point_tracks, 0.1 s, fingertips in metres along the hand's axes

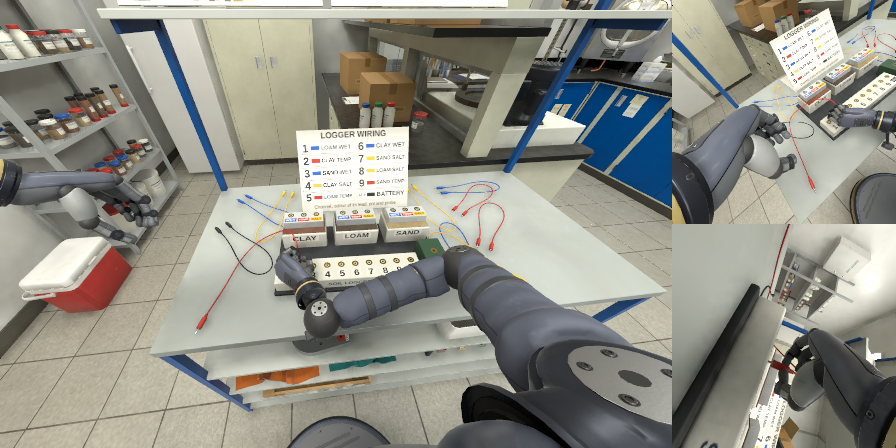R -101 83 620, 15 -47 87, -98 -20 6, 0, tips 18 36 106, 19 56 108, 6 45 63, -10 43 56, -22 42 51. L -337 7 384, 33 73 59, -19 67 -72, 26, tips 15 -26 124, 21 -67 125, 4 -67 125, -12 -68 122, -28 -70 109. Base. Head -19 43. Camera 569, 0 -73 -68
0: (283.1, 283.8, 0.516)
1: (301.9, 253.8, 0.620)
2: (294.9, 252.3, 0.621)
3 thumb: (0.018, 0.036, 0.106)
4 index: (0.019, 0.056, 0.108)
5 middle: (0.006, 0.045, 0.063)
6 ring: (-0.010, 0.043, 0.056)
7 little: (-0.022, 0.042, 0.051)
10: (64.3, 165.2, 0.312)
11: (126.5, 236.8, 0.367)
12: (148.5, 218.5, 0.400)
13 thumb: (0.015, -0.026, 0.124)
14 index: (0.021, -0.067, 0.125)
15 middle: (0.004, -0.067, 0.125)
16 ring: (-0.012, -0.068, 0.122)
17 little: (-0.028, -0.070, 0.109)
base: (0.000, 0.000, 0.000)
head: (-0.334, 0.748)

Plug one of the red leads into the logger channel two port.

0: (283.6, 284.6, 0.517)
1: (302.2, 254.6, 0.621)
2: (295.3, 253.1, 0.622)
3 thumb: (0.019, 0.052, 0.097)
4 index: (0.023, 0.038, 0.094)
5 middle: (0.006, 0.044, 0.063)
6 ring: (-0.010, 0.043, 0.055)
7 little: (-0.021, 0.042, 0.051)
10: (64.2, 165.2, 0.312)
11: (126.5, 236.8, 0.367)
12: (148.4, 218.5, 0.400)
13 thumb: (0.015, -0.027, 0.124)
14 index: (0.021, -0.067, 0.126)
